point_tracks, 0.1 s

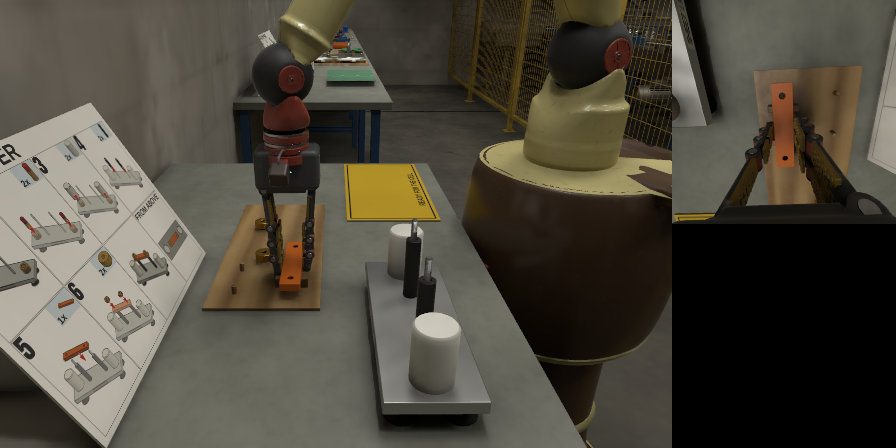R -68 53 791, 1 91 42, -100 1 0, 29. Camera 410, 0 -91 -41
0: (287.9, 184.9, 0.741)
1: (307.5, 256.6, 0.791)
2: (276.0, 257.0, 0.792)

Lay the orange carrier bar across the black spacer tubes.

0: (287.7, 177.8, 0.736)
1: (304.7, 250.5, 0.786)
2: (278.5, 250.8, 0.787)
